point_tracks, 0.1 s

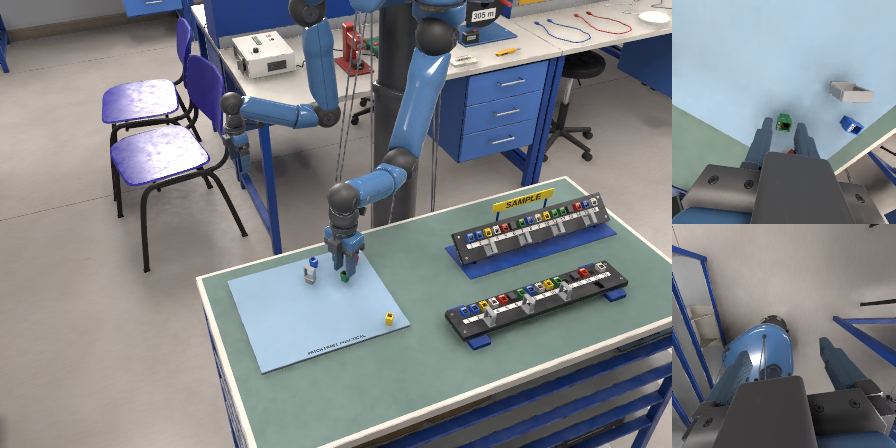R -332 -214 2141, 2 78 62, -52 -52 68, 94. L 23 114 1614, 2 79 61, -75 -40 54, 32. Base. Camera 1148, -3 -78 -62
0: (234.8, 131.0, 2.066)
1: (246.1, 168.9, 2.103)
2: (232.5, 153.9, 2.180)
10: (343.0, 231.0, 1.540)
11: (336.3, 262.6, 1.628)
12: (351.3, 271.2, 1.600)
base: (0.000, 0.000, 0.000)

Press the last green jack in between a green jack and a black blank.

0: (234.9, 131.0, 2.066)
1: (246.1, 168.9, 2.102)
2: (232.5, 153.9, 2.179)
10: (343.5, 234.9, 1.549)
11: (336.7, 266.0, 1.637)
12: (351.6, 274.7, 1.609)
